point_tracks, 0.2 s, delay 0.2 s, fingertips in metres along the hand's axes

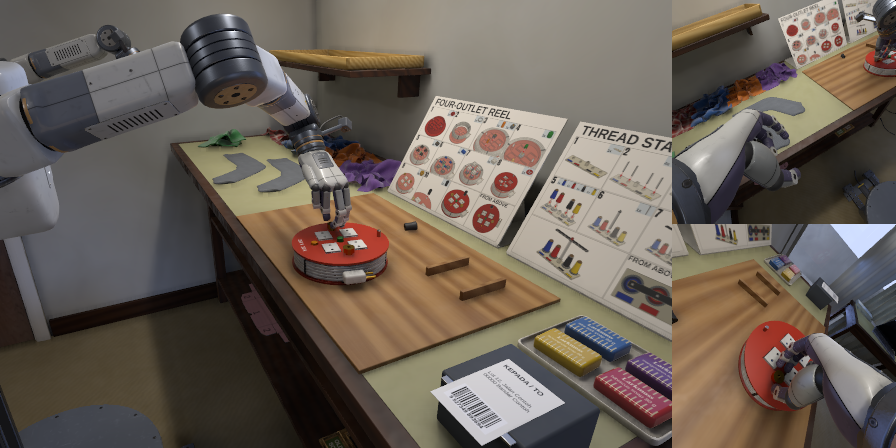R -8 -12 915, 0 92 39, 53 33 -78, 26, tips 15 26 124, 24 68 126, 6 67 125, -10 40 66, -22 39 59. L -481 -317 1238, 10 99 3, -95 11 -30, 27, tips 15 -14 124, 21 -77 125, 6 -34 76, -9 -32 67, -20 -34 61. Base. Camera 1225, 0 -92 -39
0: (331.1, 160.1, 0.868)
1: (325.6, 213.6, 0.933)
2: (337.2, 220.8, 0.897)
3 thumb: (0.015, 0.026, 0.124)
4 index: (0.024, 0.068, 0.126)
5 middle: (0.006, 0.067, 0.125)
6 ring: (-0.010, 0.040, 0.066)
7 little: (-0.022, 0.039, 0.059)
10: (156.9, 65.6, 1.234)
11: (152.8, 109.2, 1.231)
12: (170.8, 108.7, 1.245)
13 thumb: (0.015, -0.014, 0.124)
14 index: (0.021, -0.077, 0.125)
15 middle: (0.006, -0.034, 0.076)
16 ring: (-0.009, -0.032, 0.067)
17 little: (-0.020, -0.034, 0.061)
base: (0.000, 0.000, 0.000)

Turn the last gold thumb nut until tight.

0: (329.0, 160.7, 0.872)
1: (322.8, 215.6, 0.931)
2: (339.7, 220.3, 0.902)
3 thumb: (0.015, 0.027, 0.124)
4 index: (0.024, 0.067, 0.126)
7 little: (-0.021, 0.039, 0.060)
10: (156.9, 65.7, 1.234)
11: (152.8, 109.4, 1.231)
12: (170.8, 108.9, 1.245)
15 middle: (0.006, -0.034, 0.077)
17 little: (-0.019, -0.034, 0.062)
